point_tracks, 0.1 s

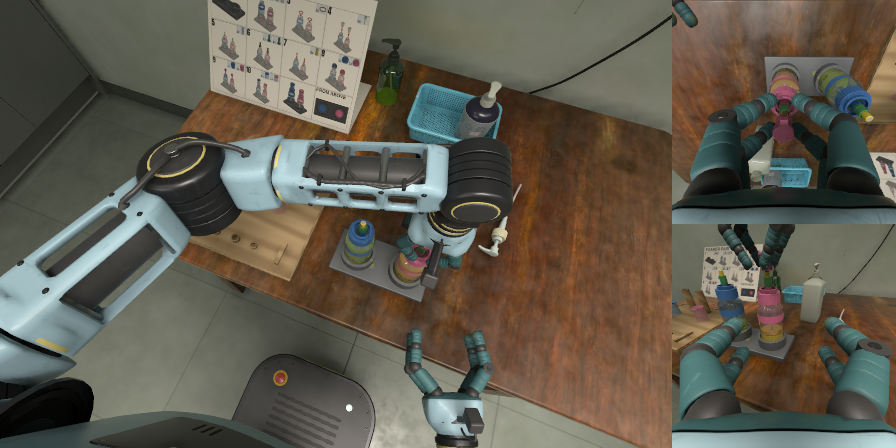R 179 193 550, 3 -88 47, 100 3 0, 82, tips 19 -49 131, 19 49 131, -19 49 131, -19 -49 131. L 146 40 537, 3 37 93, -93 -33 16, 14, tips 19 16 131, 19 -15 131, -19 -15 131, -19 15 131. Base. Camera 711, 1 -41 -91
0: (453.2, 423.3, 0.493)
1: (412.1, 338.2, 0.550)
2: (473.6, 340.0, 0.550)
3: (0.019, -0.049, 0.131)
4: (0.019, 0.049, 0.131)
5: (-0.019, 0.049, 0.131)
6: (-0.019, -0.049, 0.131)
10: (445.8, 219.4, 0.426)
11: (414.6, 243.9, 0.540)
12: (435.2, 251.2, 0.535)
13: (0.019, 0.016, 0.131)
14: (0.019, -0.015, 0.131)
15: (-0.019, -0.015, 0.131)
16: (-0.019, 0.015, 0.131)
base: (0.000, 0.000, 0.000)

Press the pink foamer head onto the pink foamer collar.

0: (453.2, 423.1, 0.493)
1: (412.0, 338.1, 0.551)
2: (473.6, 339.9, 0.550)
3: (0.019, -0.050, 0.131)
4: (0.019, 0.050, 0.131)
5: (-0.019, 0.050, 0.131)
10: (443.6, 225.1, 0.429)
11: (413.4, 246.2, 0.544)
12: (433.8, 253.5, 0.539)
13: (0.019, 0.015, 0.130)
15: (-0.019, 0.004, 0.122)
16: (-0.019, -0.005, 0.121)
